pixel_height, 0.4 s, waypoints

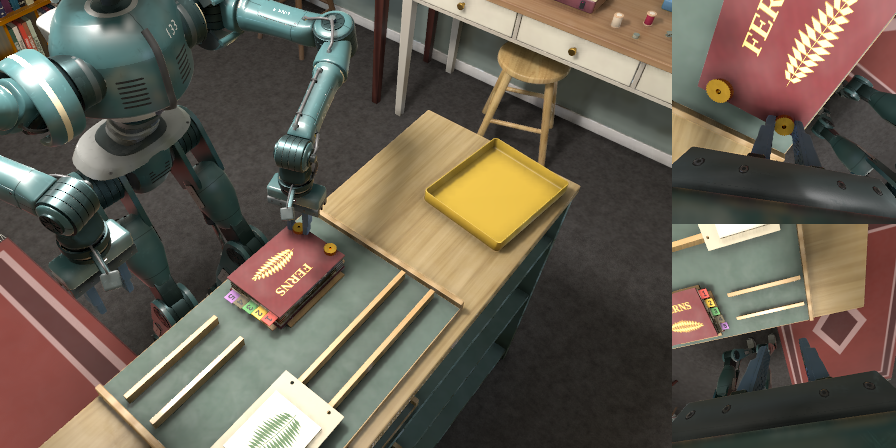R -351 816 544, 0 100 0, -64 1 -77, 42. L -80 1010 848, 0 100 0, -93 0 37, 25. Base. Camera 1085, 0 76 65, 100 0 0

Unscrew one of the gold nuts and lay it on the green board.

R112294268500500500500 L297225075501398500475 B500500500
